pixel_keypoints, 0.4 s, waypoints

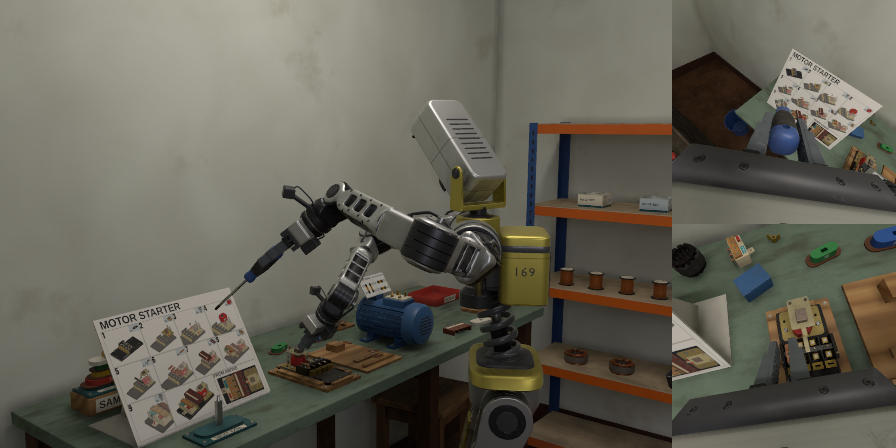R -86 334 1993, -48 70 53, 66 -12 75, 14. L -147 74 1536, -77 59 23, 18 -14 97, 32. Base. Camera 717, 0 -99 -14

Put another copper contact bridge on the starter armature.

R490630497465674498473669497 L473501500433547497428553503 B500500500
